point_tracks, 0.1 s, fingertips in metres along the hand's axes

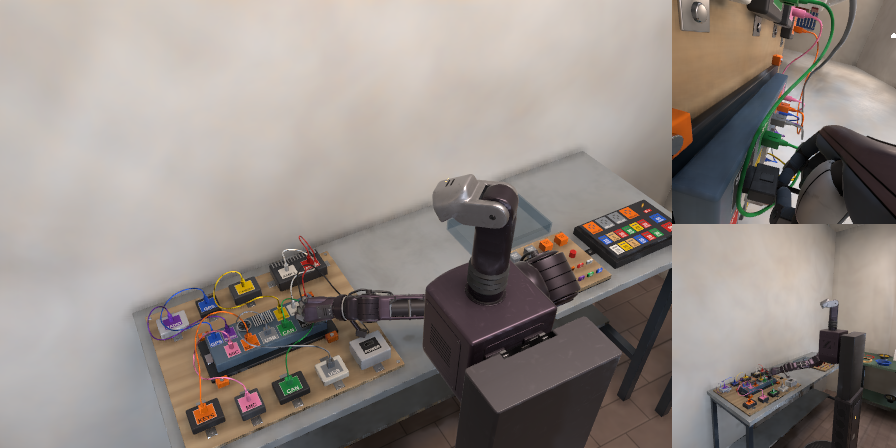R -86 219 1624, -49 -11 87, -86 24 -45, 0, tips 12 31 90, 16 45 92, 6 38 53, -9 36 47, -18 35 43. Base. Camera 1311, -6 -75 -65
0: (323.8, 318.2, 1.520)
1: (305.6, 305.8, 1.628)
2: (298.8, 308.1, 1.619)
3 thumb: (0.012, 0.031, 0.090)
4 index: (0.016, 0.045, 0.092)
5 middle: (0.006, 0.038, 0.053)
6 ring: (-0.009, 0.036, 0.047)
7 little: (-0.018, 0.035, 0.043)
base: (0.000, 0.000, 0.000)

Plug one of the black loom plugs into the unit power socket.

0: (321.2, 321.0, 1.519)
1: (306.8, 307.0, 1.631)
2: (299.7, 308.8, 1.624)
3 thumb: (0.016, 0.043, 0.084)
4 index: (0.018, 0.033, 0.084)
5 middle: (0.006, 0.037, 0.054)
